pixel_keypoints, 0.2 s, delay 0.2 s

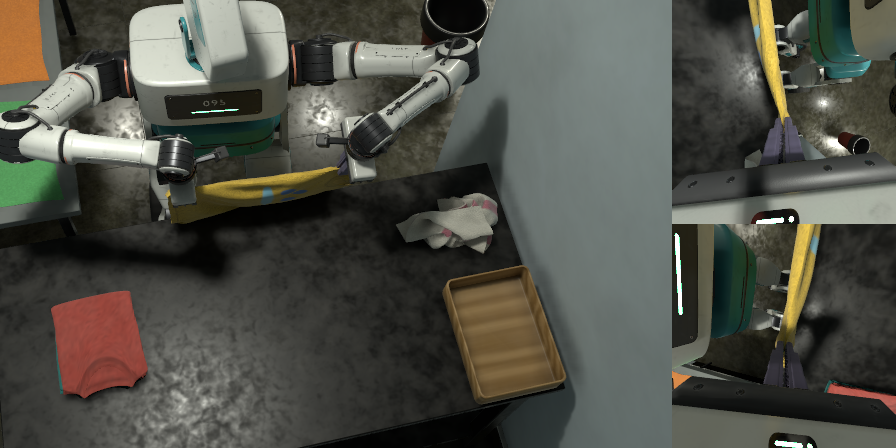R -324 -75 1860, -11 18 98, 17 97 -16, 4. L 16 -123 1911, -21 20 96, -16 -97 17, 5. Base. Camera 1882, 7 -43 -90

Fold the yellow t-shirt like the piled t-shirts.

R348461500352473500353493498 L521429498510443499511463498 B500500500
